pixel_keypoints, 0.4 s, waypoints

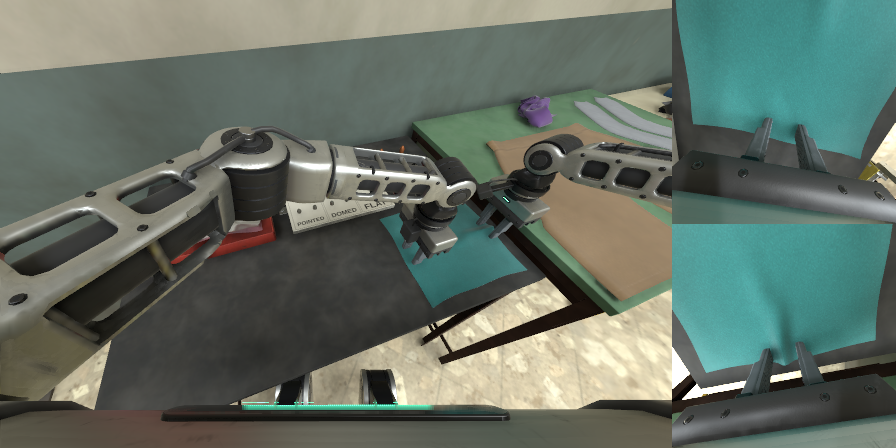R 379 8 556, 0 61 79, -33 -75 58, 33. L 175 64 513, 0 61 79, 33 75 -58, 33. Base. Head 0 52. Camera 457, 0 -61 -79

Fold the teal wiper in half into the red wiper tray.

R680452503656514507644494499 L592492504580553507569528499 B500500500 E500499
